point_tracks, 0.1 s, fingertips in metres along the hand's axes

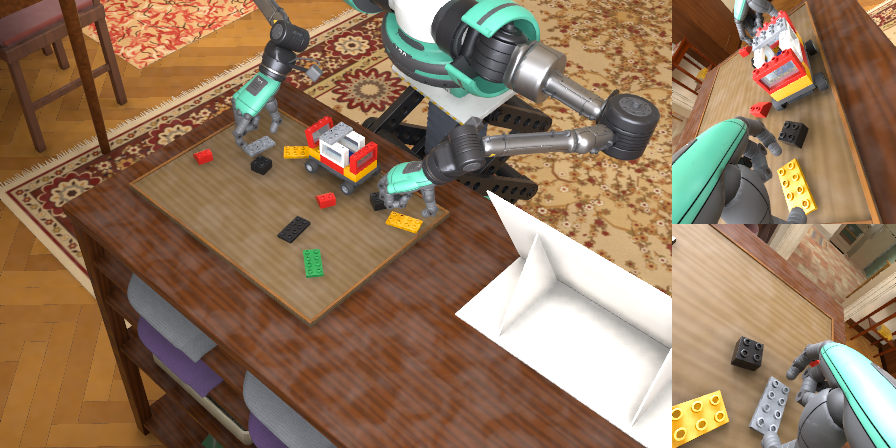R -161 -180 1772, 0 71 70, -76 45 -46, 40, tips 15 9 116, 15 85 118, 7 44 74, -10 40 66, -22 39 60. L 133 -30 1603, 0 71 70, 90 31 -31, 40, tips 15 -9 116, 15 -85 117, 6 -43 74, -10 -41 66, -22 -39 59. Base. Camera 1969, -1 -71 -70
0: (253.8, 89.7, 1.688)
1: (269.3, 131.1, 1.785)
2: (246.2, 142.8, 1.758)
3 thumb: (0.015, 0.009, 0.116)
4 index: (0.015, 0.085, 0.118)
5 middle: (0.007, 0.044, 0.074)
6 ring: (-0.010, 0.040, 0.066)
7 little: (-0.022, 0.039, 0.060)
10: (409.2, 158.8, 1.519)
11: (420.2, 212.1, 1.594)
12: (390.9, 202.6, 1.613)
13 thumb: (0.015, -0.009, 0.116)
14 index: (0.015, -0.085, 0.117)
15 middle: (0.006, -0.043, 0.074)
16 ring: (-0.010, -0.041, 0.066)
17 little: (-0.022, -0.039, 0.059)
base: (0.000, 0.000, 0.000)

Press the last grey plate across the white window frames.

0: (253.9, 95.1, 1.696)
1: (269.4, 136.0, 1.794)
2: (246.4, 147.7, 1.766)
6 ring: (-0.010, 0.041, 0.065)
7 little: (-0.021, 0.039, 0.060)
10: (409.0, 159.1, 1.519)
11: (420.1, 212.4, 1.594)
12: (390.7, 202.9, 1.613)
14 index: (0.014, -0.085, 0.117)
16 ring: (-0.010, -0.041, 0.065)
17 little: (-0.021, -0.039, 0.059)
